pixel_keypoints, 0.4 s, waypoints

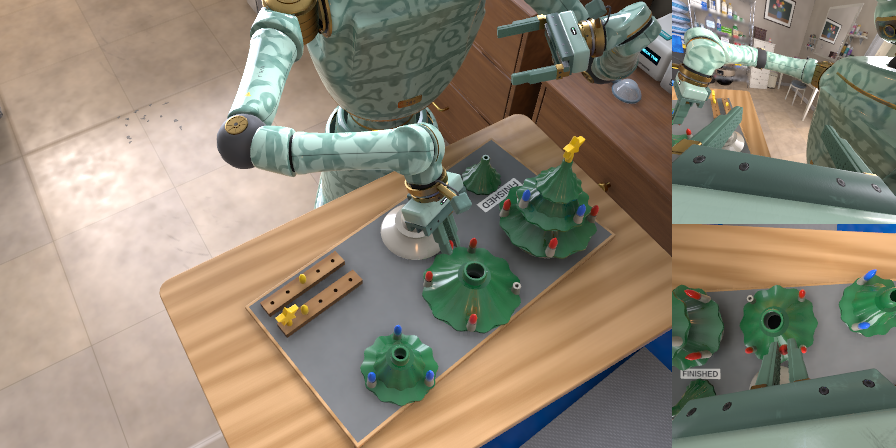R 199 35 1155, 36 74 57, -66 64 -40, 11. L 313 -303 1171, -98 18 13, -8 -84 54, 110. Base. Camera 1115, -5 -57 -82

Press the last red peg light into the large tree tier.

R647474497668540498663552501 L741225500 B501499500
